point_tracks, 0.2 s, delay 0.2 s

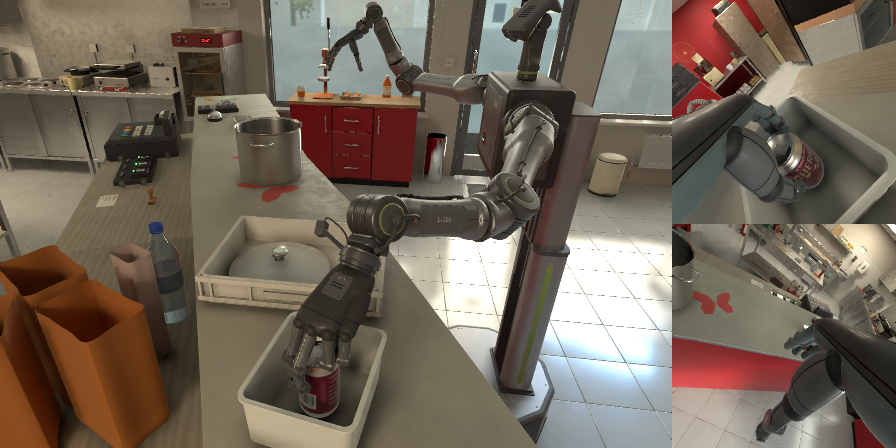R 40 -681 1900, 0 88 47, -99 -7 13, 114, tips 18 -13 147, 25 124 148, 5 125 149, -15 125 145, -33 123 122. L -28 218 681, -6 92 39, 56 -29 78, 76, tips 18 -9 148, 29 -103 149, 8 -103 149, -12 -48 78, -25 -47 70. Camera 607, 0 -89 -46
0: (344.4, 37.0, 1.844)
1: (359.4, 67.1, 1.892)
2: (328.9, 66.5, 1.908)
3: (0.018, -0.013, 0.147)
4: (0.025, 0.124, 0.148)
5: (0.005, 0.125, 0.149)
6: (-0.015, 0.125, 0.145)
7: (-0.033, 0.123, 0.122)
10: (321.1, 297.2, 0.634)
11: (334.4, 346.7, 0.719)
12: (297.9, 380.1, 0.644)
13: (0.018, -0.009, 0.148)
14: (0.029, -0.103, 0.149)
15: (0.008, -0.103, 0.149)
16: (-0.012, -0.048, 0.078)
17: (-0.025, -0.047, 0.070)

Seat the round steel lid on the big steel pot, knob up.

0: (344.4, 37.0, 1.844)
1: (359.4, 67.1, 1.892)
2: (328.8, 66.5, 1.908)
10: (320.4, 271.6, 0.614)
11: (334.2, 325.6, 0.698)
12: (296.5, 357.7, 0.623)
13: (0.018, -0.008, 0.148)
15: (0.008, -0.102, 0.149)
16: (-0.012, -0.048, 0.079)
17: (-0.025, -0.046, 0.071)
